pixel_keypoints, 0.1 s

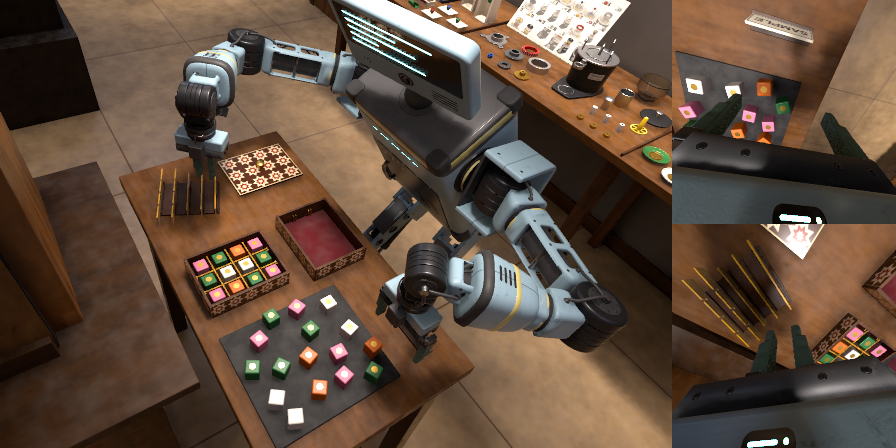R -319 -126 1170, -11 67 74, 98 21 -4, 21. L 125 214 940, -11 66 74, 55 67 -51, 110. Base. Camera 968, 11 -66 -74

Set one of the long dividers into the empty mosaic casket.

R348368522346424519362428521 L576611500
